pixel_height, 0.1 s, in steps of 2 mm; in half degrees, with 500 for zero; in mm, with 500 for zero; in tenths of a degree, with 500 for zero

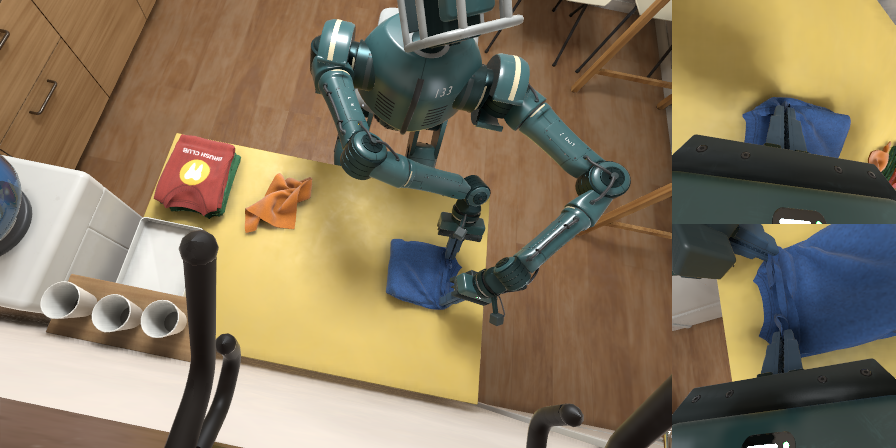R 380 990 261, -4 83 -55, -98 8 19, 4. L 354 992 130, -45 87 -19, -89 -42 17, 3. Base. Camera 1796, 6 94 33, 100 -6 0

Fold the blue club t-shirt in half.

R450253403500500500506 L445300402500500500515 B500500500
